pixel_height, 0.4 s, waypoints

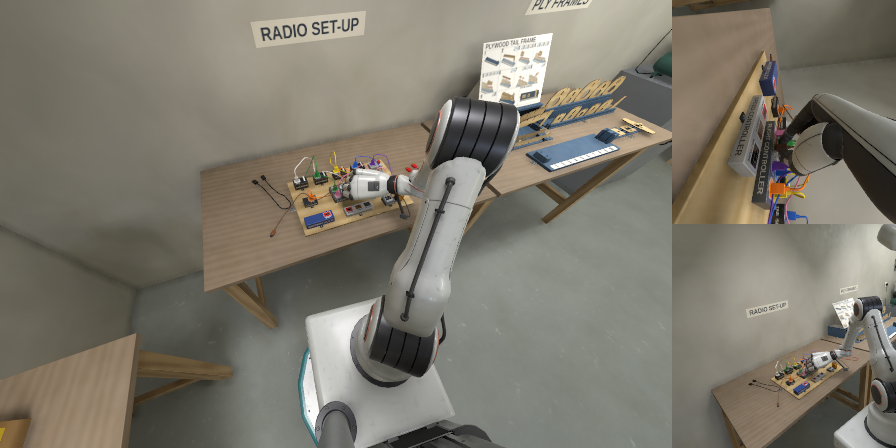R 51 664 649, -40 64 66, -92 -26 -30, 0, tips 13 60 173, 22 86 179, 9 64 89, -15 61 80, -31 60 73. Base. Camera 715, 0 81 59, 100 0 0

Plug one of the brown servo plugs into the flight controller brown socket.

R348191041499500500500t513530487i508458481m500500500r500500499l501499500 B500500500
